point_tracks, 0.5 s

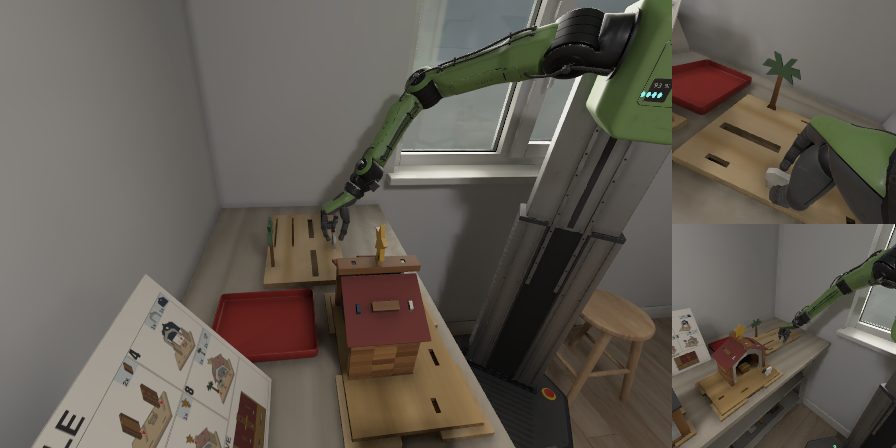R -5 38 907, 0 97 24, -99 3 -13, 12, tips 15 28 125, 15 66 126, 7 44 74, -10 40 66. Base. Camera 536, 4 -87 -50
0: (333.5, 196.1, 0.878)
1: (338.7, 235.3, 0.909)
2: (328.2, 235.6, 0.905)
3: (0.015, 0.028, 0.125)
4: (0.015, 0.066, 0.126)
5: (0.007, 0.044, 0.074)
6: (-0.010, 0.040, 0.066)
base: (0.000, 0.000, 0.000)

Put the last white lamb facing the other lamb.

0: (333.4, 196.1, 0.878)
1: (336.6, 235.3, 0.909)
2: (330.1, 235.5, 0.906)
3: (0.015, 0.040, 0.125)
4: (0.017, 0.054, 0.126)
